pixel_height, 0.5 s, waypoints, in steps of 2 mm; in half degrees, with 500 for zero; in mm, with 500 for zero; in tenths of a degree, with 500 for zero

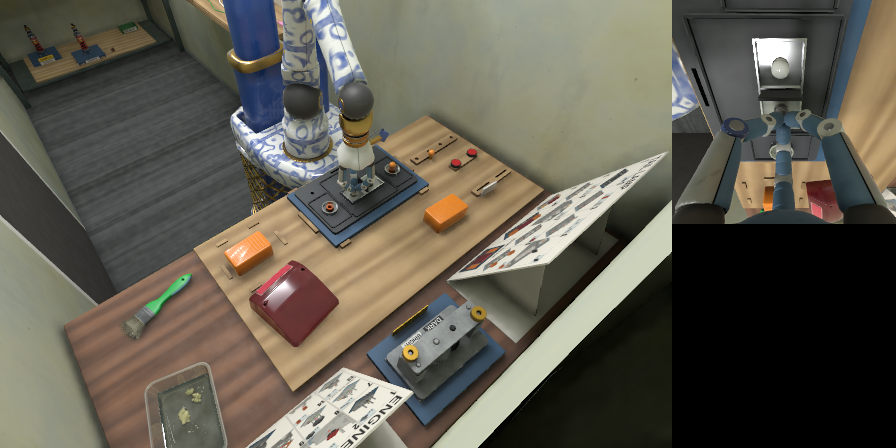R 31 735 705, 0 100 0, 15 -1 -99, 2, tips 0 -9 145, 8 4 146, -9 4 146. Base. Camera 1574, -2 79 62, 100 2 0

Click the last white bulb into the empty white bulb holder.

R354182424500500500498t500501499i498498498m504498498 B500500500
